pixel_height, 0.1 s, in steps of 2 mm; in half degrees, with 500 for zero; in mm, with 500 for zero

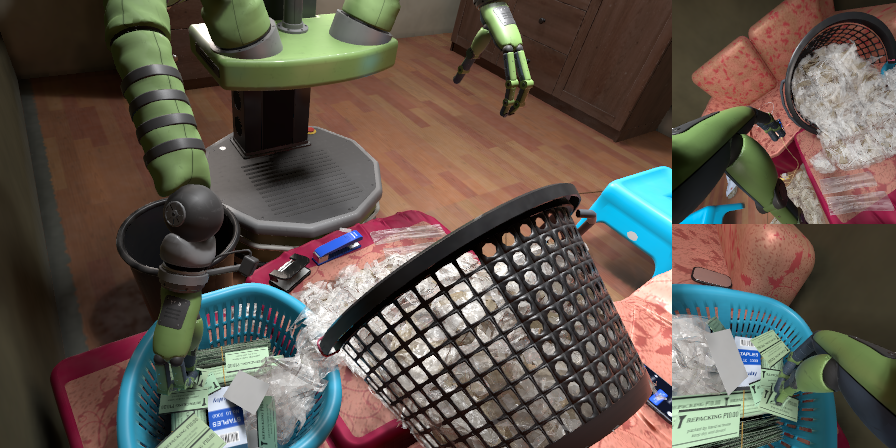R -158 643 394, 2 100 7, -24 8 -97, 0, tips 11 37 146, 20 46 141, 6 49 141. L 312 356 837, 0 100 0, -50 0 87, 118, tips 15 27 141, 23 -110 144, 6 -110 144. Camera 1150, 6 64 76, 100 -10 0

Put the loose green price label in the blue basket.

R190368254t506522496i500492496m500497498
